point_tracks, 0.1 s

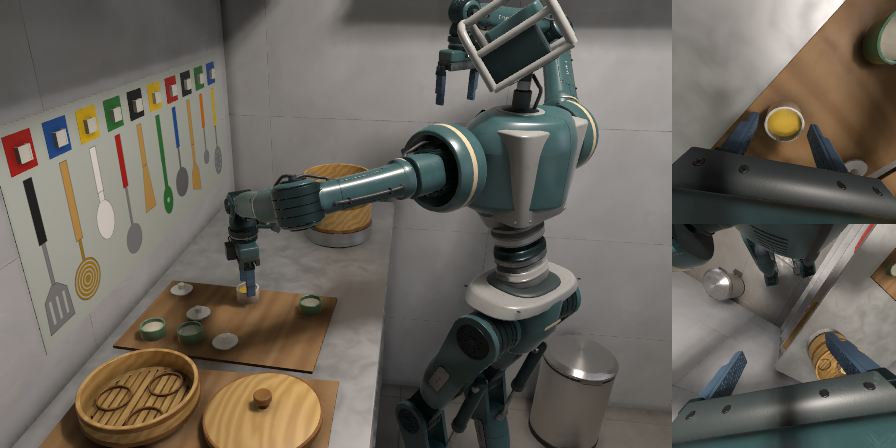R 313 -330 1363, -1 91 41, -80 24 -55, 110. L -216 145 1272, 0 92 40, 35 38 -86, 68. Base. Camera 711, 1 -91 -41
0: (459.7, 48.5, 1.314)
1: (471.3, 94.0, 1.398)
2: (437.7, 99.5, 1.327)
10: (243.1, 238.0, 1.224)
11: (250.4, 291.3, 1.234)
12: (242.9, 274.2, 1.310)
base: (0.000, 0.000, 0.000)

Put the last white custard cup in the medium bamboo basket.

0: (459.8, 48.5, 1.314)
1: (471.4, 94.0, 1.399)
2: (437.7, 99.5, 1.327)
10: (243.8, 244.8, 1.229)
11: (249.9, 295.3, 1.251)
12: (244.2, 282.0, 1.307)
